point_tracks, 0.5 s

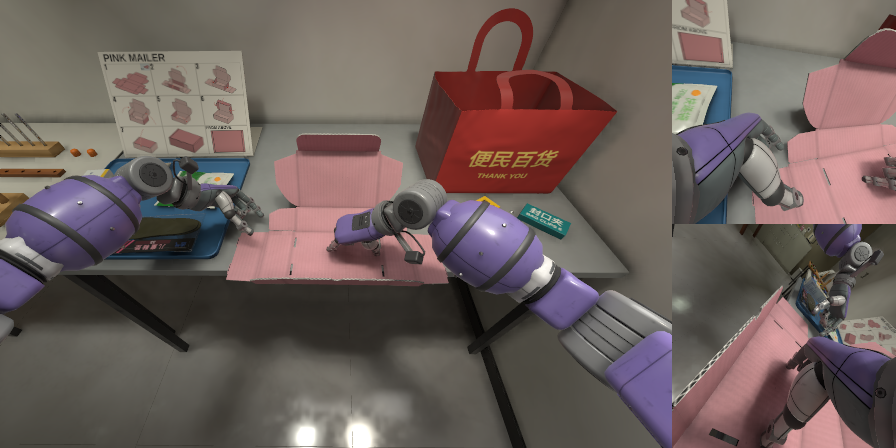R 37 60 601, 3 46 89, -99 -9 8, 66, tips 14 -9 124, 15 100 126, 6 44 74, -10 40 66. L -192 -7 608, 66 67 35, -3 49 -87, 44, tips 15 -7 124, 15 -88 126, 6 -43 74, -10 -40 66. Base. Head 0 49. Camera 1265, 0 -66 -75
0: (352.9, 225.8, 0.495)
1: (369.8, 251.0, 0.598)
2: (332.7, 247.4, 0.604)
3: (0.014, -0.009, 0.124)
4: (0.015, 0.100, 0.126)
5: (0.006, 0.044, 0.074)
6: (-0.010, 0.040, 0.066)
10: (210.4, 182.8, 0.566)
11: (248.4, 226.8, 0.581)
12: (256.8, 213.7, 0.636)
13: (0.015, -0.007, 0.124)
14: (0.015, -0.088, 0.126)
15: (0.006, -0.043, 0.074)
16: (-0.010, -0.040, 0.066)
base: (0.000, 0.000, 0.000)
head: (-0.001, 0.849)

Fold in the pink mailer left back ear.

0: (352.1, 248.9, 0.491)
1: (365.9, 254.1, 0.607)
2: (337.5, 251.3, 0.612)
3: (0.014, 0.003, 0.127)
4: (0.017, 0.102, 0.124)
10: (231.7, 184.1, 0.583)
11: (268.5, 225.0, 0.611)
12: (273.0, 216.2, 0.646)
13: (0.015, -0.024, 0.124)
14: (0.015, -0.071, 0.125)
15: (0.007, -0.043, 0.072)
16: (-0.010, -0.040, 0.064)
